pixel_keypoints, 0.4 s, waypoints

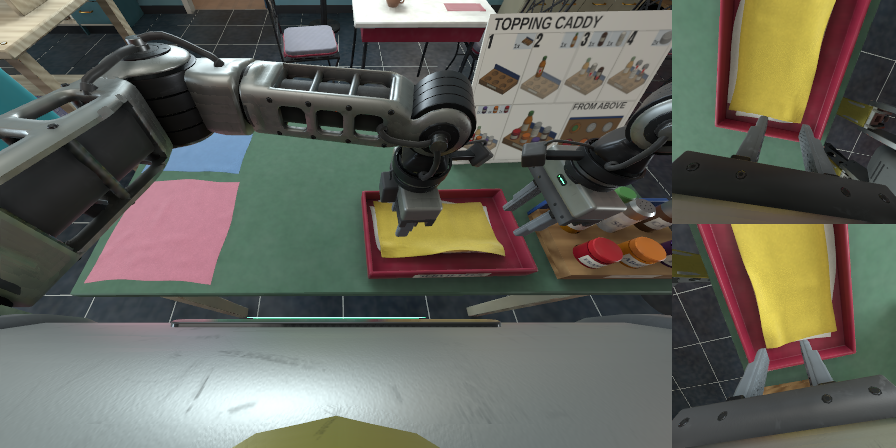R 332 -11 408, -7 47 88, -1 -88 47, 42. L 117 -10 408, 7 47 88, 1 88 -47, 42. Base. Head 0 62. Camera 462, 0 -47 -88

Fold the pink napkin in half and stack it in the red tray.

R759396461693497465677447477 L582395462567497464561447477
